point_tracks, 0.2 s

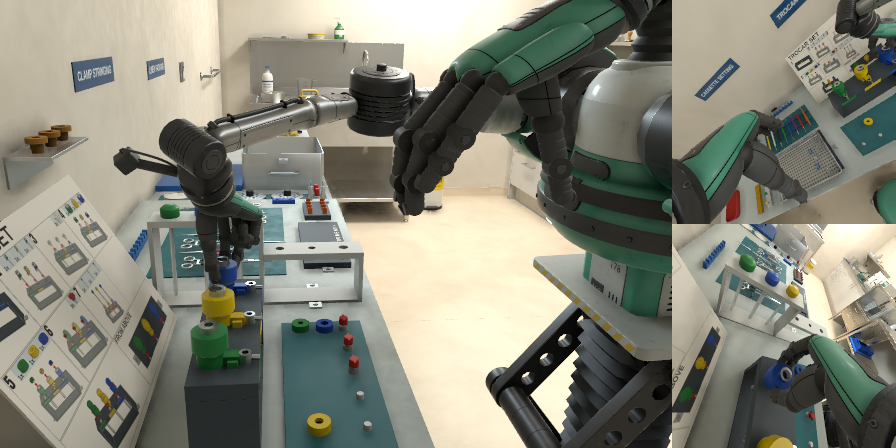R -166 63 817, -3 95 32, 22 -31 93, 35, tips 15 22 124, 24 72 126, 6 72 125, -10 43 57, -22 41 52. L 109 -25 405, -2 95 32, 99 -2 11, 96, tips 15 12 123, 21 -106 124, 4 -106 125, -13 -107 122, -28 -104 102. Base. Camera 483, 2 -95 -32
0: (218.7, 186.4, 0.778)
1: (213.6, 273.1, 0.791)
2: (228.9, 259.0, 0.842)
3: (0.015, 0.022, 0.124)
4: (0.024, 0.072, 0.126)
5: (0.006, 0.072, 0.125)
6: (-0.010, 0.043, 0.057)
7: (-0.022, 0.041, 0.052)
10: (504.0, 12.5, 0.367)
11: (560.8, 188.2, 0.412)
12: (406.6, 190.0, 0.399)
13: (0.015, 0.012, 0.123)
14: (0.021, -0.106, 0.124)
15: (0.004, -0.106, 0.125)
16: (-0.013, -0.107, 0.122)
17: (-0.028, -0.104, 0.102)
base: (0.000, 0.000, 0.000)

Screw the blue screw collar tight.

0: (218.3, 186.4, 0.778)
1: (215.8, 271.3, 0.797)
2: (227.0, 260.7, 0.835)
3: (0.015, 0.025, 0.124)
4: (0.024, 0.070, 0.125)
5: (0.006, 0.070, 0.125)
6: (-0.010, 0.043, 0.056)
7: (-0.021, 0.041, 0.052)
10: (504.0, 12.8, 0.366)
11: (560.9, 188.6, 0.411)
12: (406.5, 190.4, 0.399)
